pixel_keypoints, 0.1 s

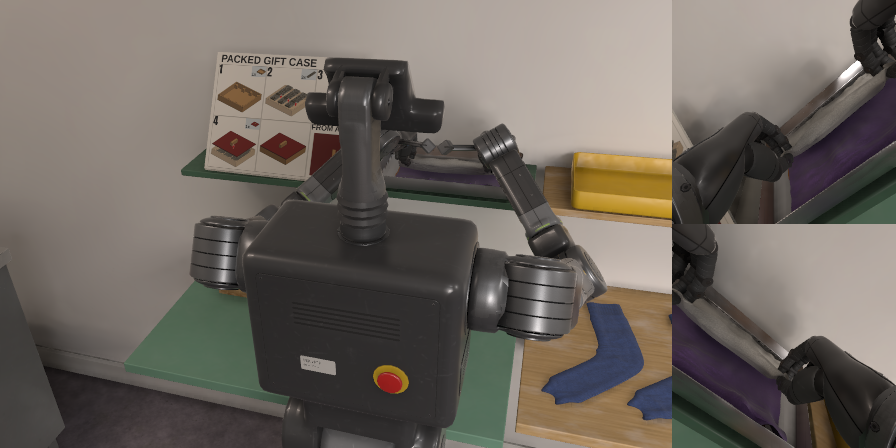R 352 -131 1489, 18 56 81, 16 -83 54, 0, tips 15 45 121, 21 57 125, 4 56 124, -13 53 122, -28 55 109. L 172 -153 1544, 17 56 81, -36 80 -48, 0, tips 16 -42 122, 21 -56 124, 4 -56 124, -13 -52 121, -28 -55 109. Base. Camera 1788, -5 -86 -50

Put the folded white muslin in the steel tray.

R651366499650423499650413499t502508497i499492497m500498499r500501500l500500500 L565355500569411500571402500t501490496i500506498m500502499r500499500l500500500 B500500500
